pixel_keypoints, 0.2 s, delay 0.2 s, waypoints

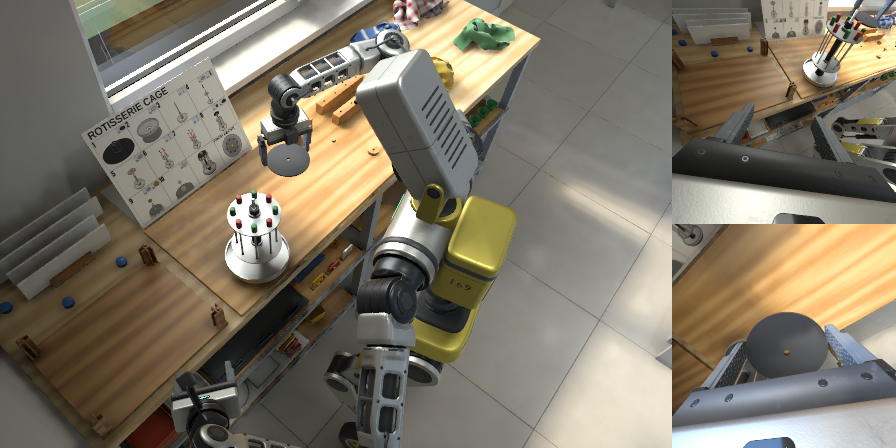R -131 -182 1422, -7 57 82, 88 -35 32, 108. L -249 283 1038, -26 -32 91, 96 -18 21, 80. Base. Camera 1276, 7 -58 -81

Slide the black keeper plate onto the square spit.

R426344428404403438453394426 L371782500395713500342731500 B500500500
